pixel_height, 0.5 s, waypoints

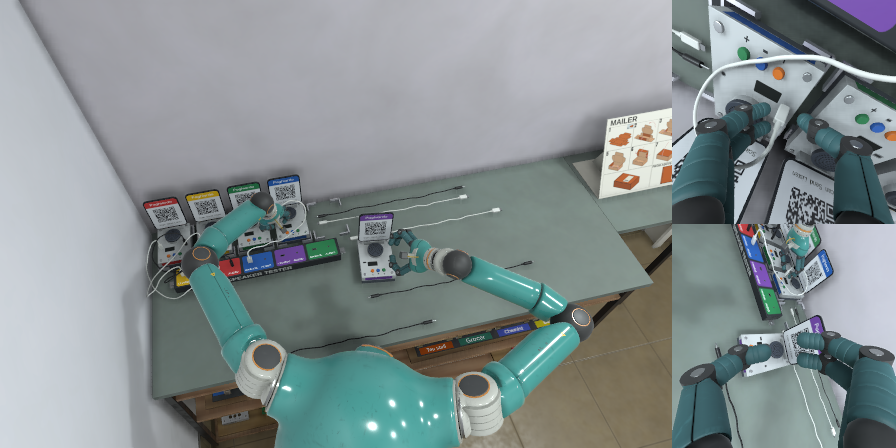R 147 1144 751, -62 55 55, 11 -64 76, 25, tips 0 -21 130, 12 20 131, -12 20 130. L -221 1324 986, 6 92 38, -80 27 -53, 29, tips 0 23 145, 12 -23 147, -12 -22 146. Base. Camera 1388, -1 80 59, 100 1 0

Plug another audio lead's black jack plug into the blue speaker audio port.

R391244267500500500501t500500500i500500500m500500500 L277198244499557482501t500500500i500500500m500499500 B500500500
